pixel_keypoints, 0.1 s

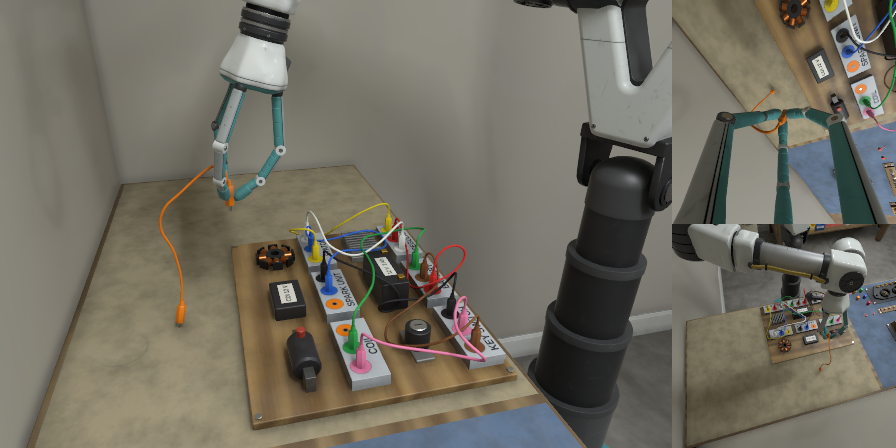R -144 -45 690, -26 90 36, 66 44 -61, 7, tips 0 -10 199, 8 4 200, -9 3 199. Base. Camera 474, 0 -90 -44

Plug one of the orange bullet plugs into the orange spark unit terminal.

R464354524439473517447482523t499513495i487491494m518488491 B500500500
